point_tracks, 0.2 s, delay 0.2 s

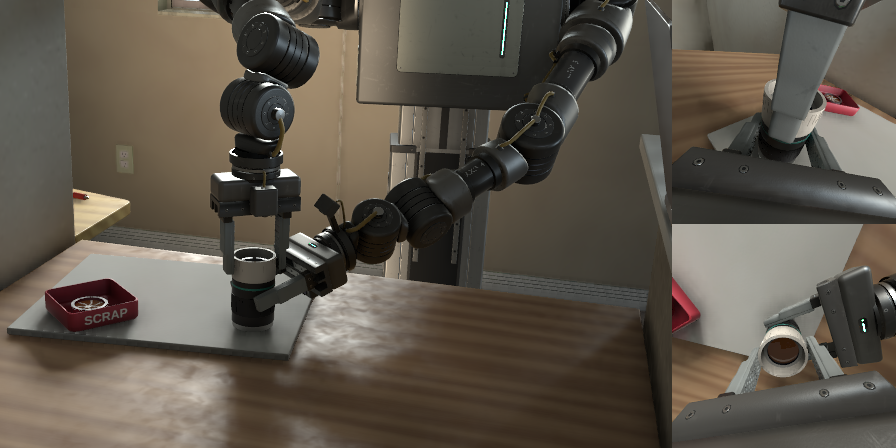R -109 50 1292, -4 95 31, 92 -8 38, 61. L -114 93 1304, -81 40 -43, -55 -27 79, 57. Camera 1351, 4 -95 -31
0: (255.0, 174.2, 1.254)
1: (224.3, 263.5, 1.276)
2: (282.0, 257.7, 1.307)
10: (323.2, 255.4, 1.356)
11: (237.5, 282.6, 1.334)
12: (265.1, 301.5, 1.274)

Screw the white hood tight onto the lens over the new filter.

0: (255.0, 174.2, 1.255)
1: (227.4, 262.6, 1.280)
2: (279.3, 258.4, 1.304)
10: (323.0, 255.4, 1.356)
11: (238.9, 283.6, 1.331)
12: (263.1, 300.4, 1.277)
